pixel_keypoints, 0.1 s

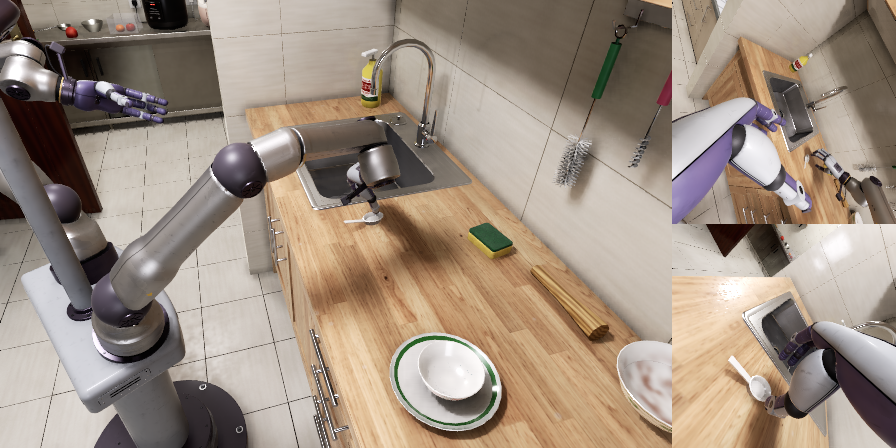R 81 -63 1144, 27 56 79, -44 -66 62, 60, tips 17 13 137, 26 89 138, 6 90 138, -15 90 134. L -446 -278 1039, 93 33 -14, -22 19 -96, 106, tips 17 12 136, 28 -115 137, 6 -116 138, -18 -116 134. Camera 738, 1 -79 -62

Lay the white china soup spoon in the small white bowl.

R519417506540479500521451506t500500500i500500500m500500500r500500500 L266300500
